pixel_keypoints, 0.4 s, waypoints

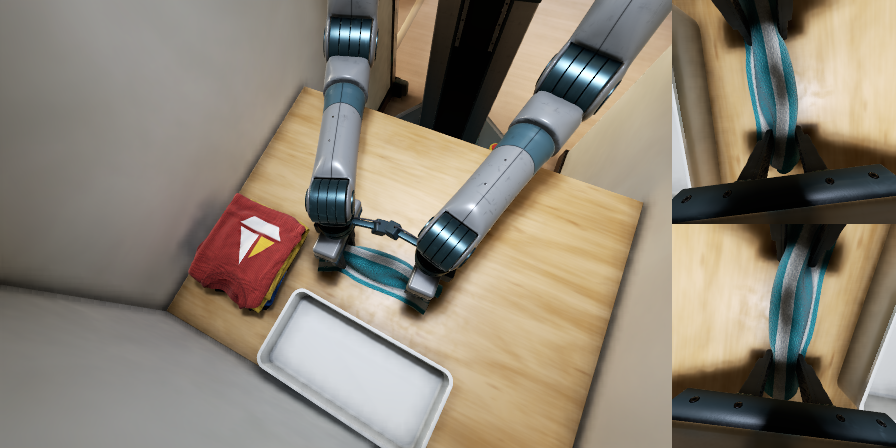R 21 69 818, 12 41 90, -41 85 -33, 42. L 176 125 778, 3 38 93, 41 -85 33, 39. Camera 812, -12 -32 -94

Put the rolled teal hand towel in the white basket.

R503513501512528499504559502 L590561500583567499575599502
